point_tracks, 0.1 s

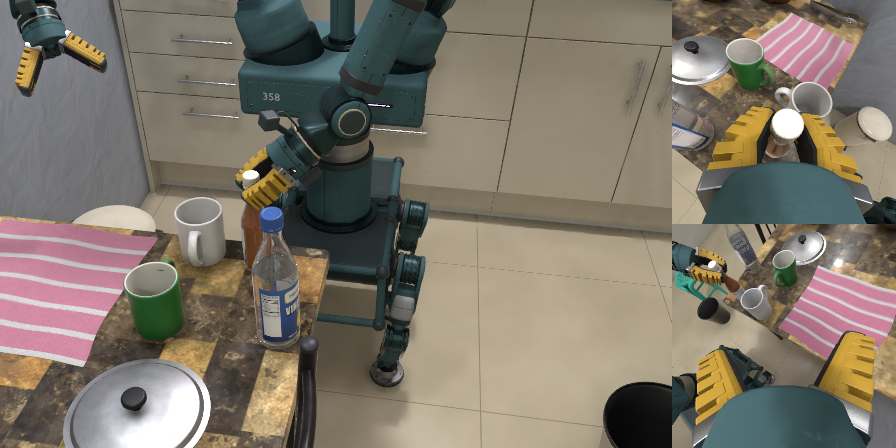R -448 -237 1121, 43 90 -5, -86 39 -33, 87. L -138 -54 1074, -78 61 15, -32 -59 75, 20. Camera 780, 1 -79 -62
0: (36.1, 16.4, 1.127)
1: (96.9, 70.2, 1.139)
2: (33.1, 90.9, 1.103)
10: (306.4, 141.6, 1.056)
11: (245.8, 182.3, 1.089)
12: (251.4, 196.2, 1.059)

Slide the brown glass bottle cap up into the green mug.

0: (36.1, 16.3, 1.127)
1: (96.9, 70.2, 1.139)
2: (33.1, 90.8, 1.103)
10: (306.6, 141.5, 1.056)
11: (247.2, 185.1, 1.083)
12: (250.2, 192.7, 1.067)
